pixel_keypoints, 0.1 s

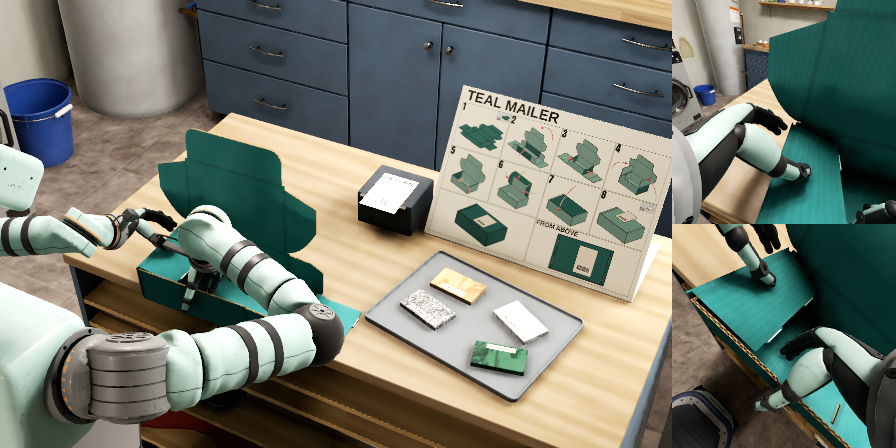R -253 136 1695, -32 87 37, 32 -27 91, 67, tips 13 -5 104, 17 76 106, 4 74 104. L -312 23 1760, 77 42 47, 16 59 -79, 58, tips 15 -5 104, 18 -75 105, 3 -77 105. Base. Camera 1178, -2 -79 -62

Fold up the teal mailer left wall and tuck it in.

R380529503350626500372602503t499501500i500501500m499508501 L272491490333539497333502485t498482498i500509500m500504500 B500500500
